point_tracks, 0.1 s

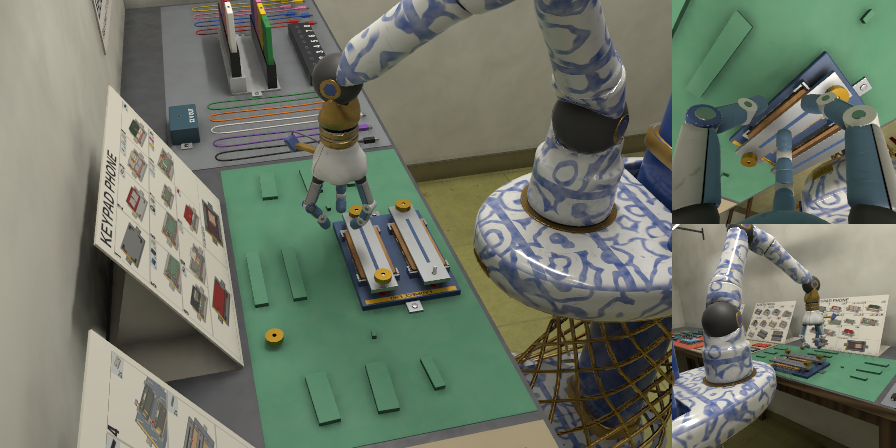R 8 -13 1132, 2 78 63, 88 -31 36, 39, tips 0 -28 146, 24 14 146, -24 14 146. Base. Camera 768, -1 -79 -62
0: (338.4, 154.6, 1.057)
1: (323.9, 220.5, 1.121)
2: (354.9, 209.7, 1.143)
3: (0.000, -0.028, 0.146)
4: (0.024, 0.014, 0.146)
5: (-0.024, 0.014, 0.146)
base: (0.000, 0.000, 0.000)

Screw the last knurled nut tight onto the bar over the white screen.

0: (330.1, 164.0, 1.036)
1: (320.2, 234.4, 1.093)
2: (342.9, 216.5, 1.129)
